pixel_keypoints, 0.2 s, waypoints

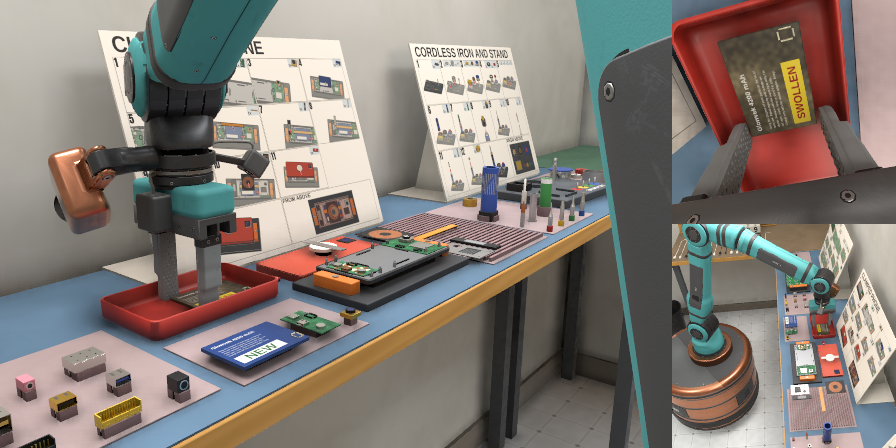R -156 75 668, 0 97 23, 76 15 -63, 59. Camera 248, -1 -97 -24

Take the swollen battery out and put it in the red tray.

R356392500340552501386574501
